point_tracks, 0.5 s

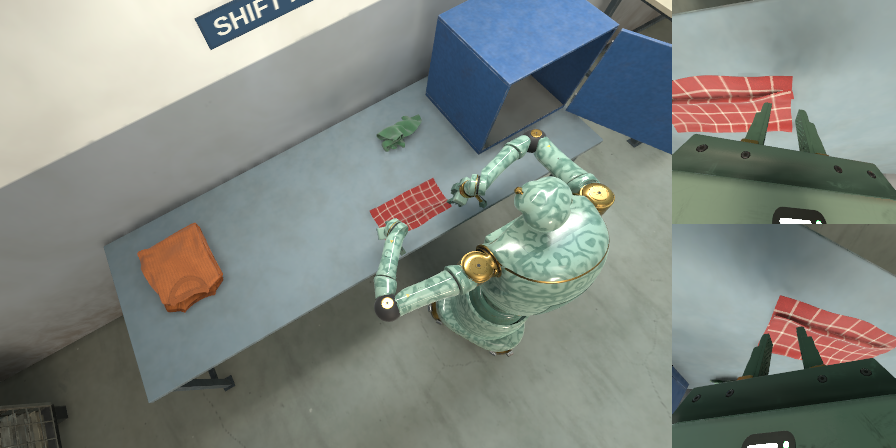R 501 -116 1584, -17 15 97, -46 86 -22, 35. L 221 35 1552, 0 5 100, -98 18 0, 35. Base. Camera 1547, -11 -38 -92
0: (465.3, 189.5, 1.467)
1: (453.3, 190.8, 1.590)
2: (448.3, 201.6, 1.578)
10: (391.4, 230.5, 1.432)
11: (380.8, 232.5, 1.552)
12: (393.6, 230.1, 1.552)
base: (0.000, 0.000, 0.000)

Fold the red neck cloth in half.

0: (463.4, 194.9, 1.475)
1: (453.3, 194.5, 1.598)
2: (444.9, 202.9, 1.589)
10: (395.2, 232.2, 1.445)
11: (382.8, 233.6, 1.563)
12: (394.6, 228.9, 1.566)
